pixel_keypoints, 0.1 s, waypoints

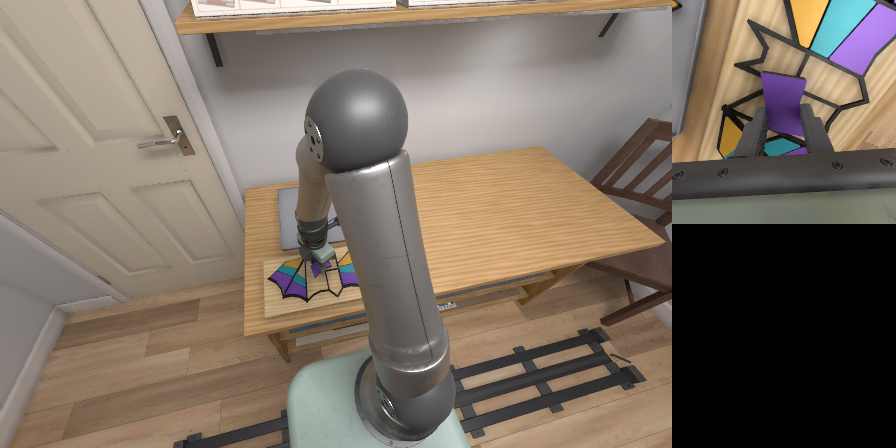R -55 123 765, 2 65 76, 66 57 -50, 33. Base. Head -14 50. Camera 726, 0 -64 -77

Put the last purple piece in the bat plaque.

R474548465476578459479586477 B500500500 E496500
